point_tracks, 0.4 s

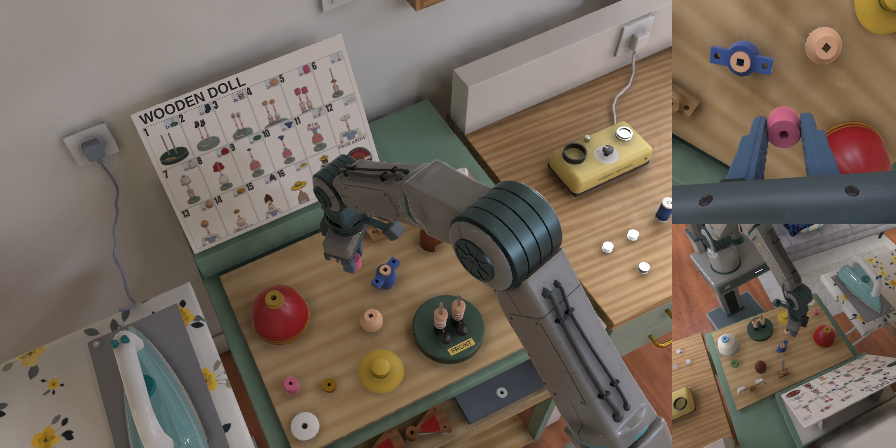R 30 63 1232, 10 56 82, -37 79 -49, 26. Camera 1201, -10 -56 -82
0: (345.9, 220.3, 1.134)
1: (356.4, 247.7, 1.244)
2: (347.3, 268.4, 1.221)

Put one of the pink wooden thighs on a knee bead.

0: (398.8, 231.7, 1.067)
1: (404.8, 261.0, 1.176)
2: (396.3, 280.5, 1.156)
